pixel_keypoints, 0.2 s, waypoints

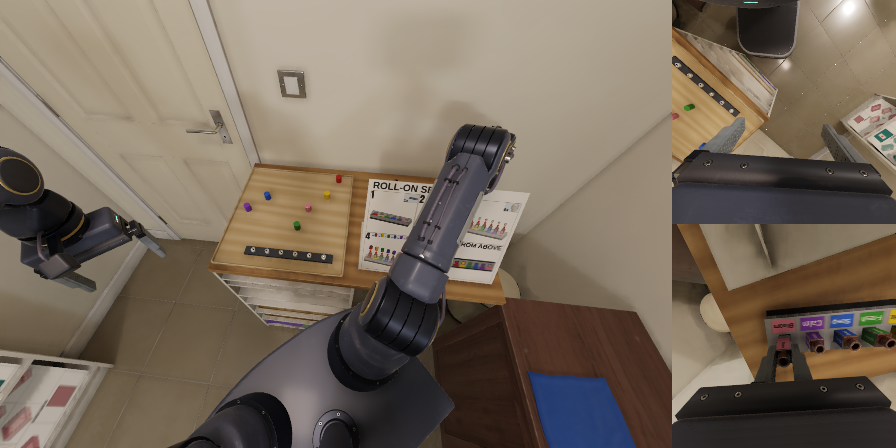R 458 -105 873, -1 57 82, -95 -27 18, 20. L -392 80 450, 0 57 82, -82 47 -33, 110. Base. Head -35 55. Camera 739, 0 -57 -82

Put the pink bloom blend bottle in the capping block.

R639422514627459515620458510 L232510500250591500327536500
